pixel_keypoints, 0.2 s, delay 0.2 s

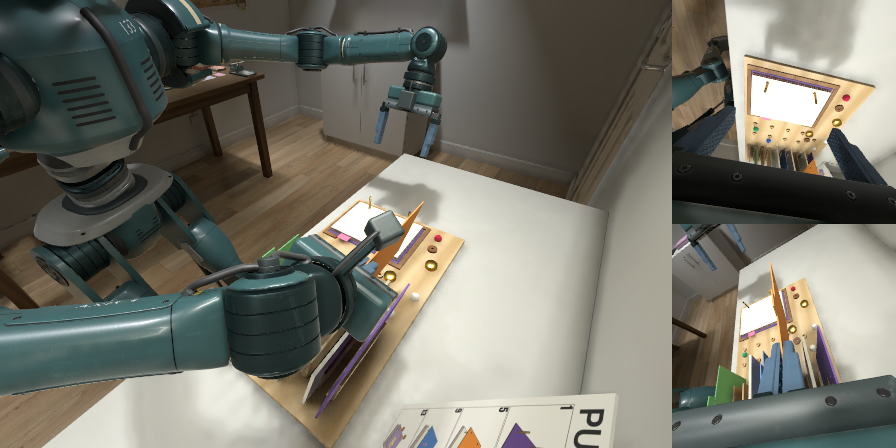R 39 57 415, 40 -5 92, 78 54 -31, 1. L 151 -185 743, -21 91 36, 79 37 -48, 110. Base. Camera 522, -2 -77 -63

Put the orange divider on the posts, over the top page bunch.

R527486651555474600564485604 L579300500 B500500500
